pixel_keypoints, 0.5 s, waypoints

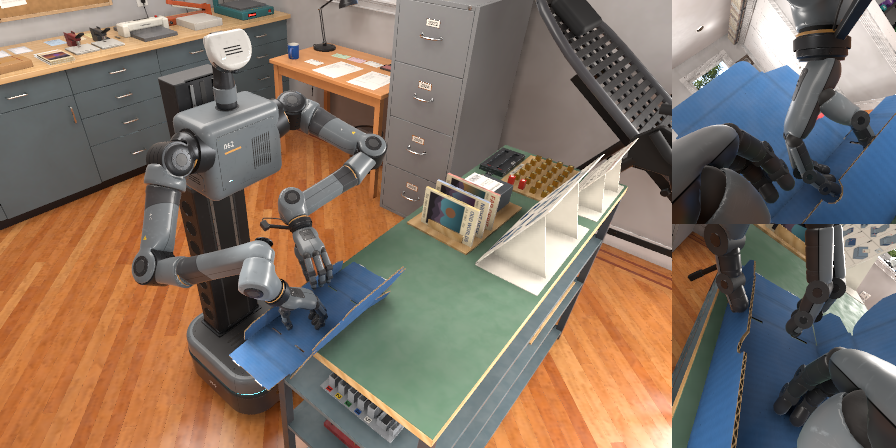R -88 246 1195, -1 81 58, 92 -23 33, 45, tips 17 16 124, 26 77 125, 6 78 124, -15 78 121. L -63 147 1245, 17 96 23, -41 -15 90, 40, tips 17 -21 123, 26 -77 125, 6 -77 125, -15 -78 121. Base. Camera 1786, 1 -81 -59

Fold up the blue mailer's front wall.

R463600509454655510474645508t501503500i500503501m500499500r500500500 L475506558478562559486572555t499504501i500500500m500500500r500500500
